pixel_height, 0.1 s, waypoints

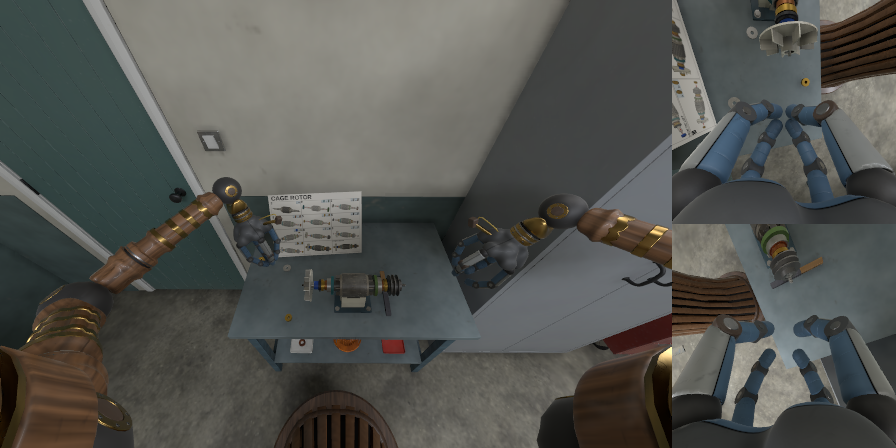R 398 605 379, -42 91 1, 85 40 34, 46, tips 0 -33 179, 32 0 178, 0 33 179, -33 0 179. L -242 680 475, 32 91 -26, 60 -41 -69, 14, tips 0 17 179, 17 0 179, 0 -17 179, -16 0 179. Base. Head 0 46. Camera 895, 0 72 69, 100 0 0

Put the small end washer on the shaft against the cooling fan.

R462269287499500501499t500500499i500500500m500500499r500500499 L270258212499500500499t500500501i500500500m500500501r500500500 B499500500 E499501
